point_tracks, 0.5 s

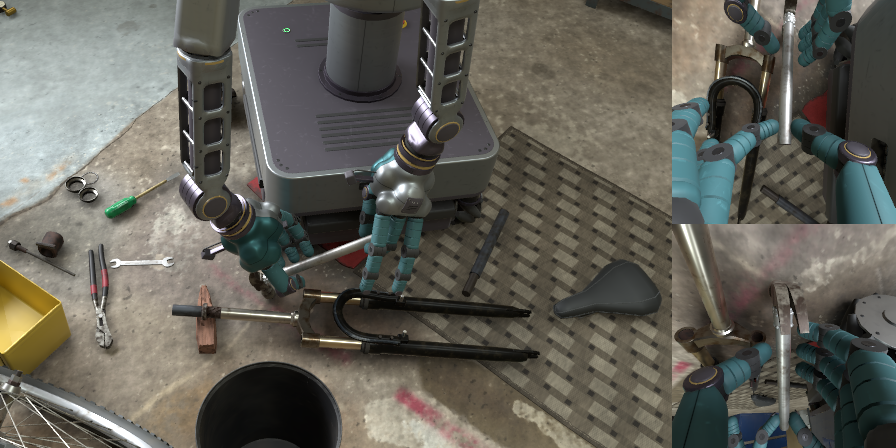R -94 96 1621, 42 43 80, -19 -82 55, 38, tips 0 -34 232, 37 32 235, 0 32 235, -37 32 235. L 73 29 1580, -33 65 69, -20 -76 62, 15, tips 0 24 231, 37 -125 232, 0 -19 234, -37 -125 232. Camera 1402, 7 -64 -76
0: (265.8, 244.1, 1.526)
1: (294.8, 277.5, 1.606)
2: (290.6, 255.4, 1.637)
3: (0.000, -0.034, 0.232)
4: (0.037, 0.032, 0.235)
5: (0.000, 0.032, 0.235)
6: (-0.037, 0.032, 0.235)
10: (390.0, 199.2, 1.498)
11: (367.1, 230.3, 1.591)
12: (370.9, 242.9, 1.569)
13: (0.000, 0.024, 0.231)
14: (0.037, -0.125, 0.232)
15: (0.000, -0.019, 0.234)
16: (-0.037, -0.125, 0.232)

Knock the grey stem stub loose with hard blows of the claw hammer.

0: (265.8, 244.0, 1.526)
1: (294.4, 274.8, 1.610)
2: (291.1, 257.9, 1.634)
3: (0.000, -0.028, 0.232)
4: (0.037, 0.024, 0.235)
5: (0.000, 0.023, 0.235)
6: (-0.037, 0.024, 0.235)
10: (389.6, 199.4, 1.498)
11: (367.6, 233.1, 1.587)
12: (369.8, 240.4, 1.574)
13: (0.000, 0.006, 0.223)
14: (0.037, -0.124, 0.232)
15: (0.000, 0.008, 0.222)
16: (-0.037, -0.124, 0.233)
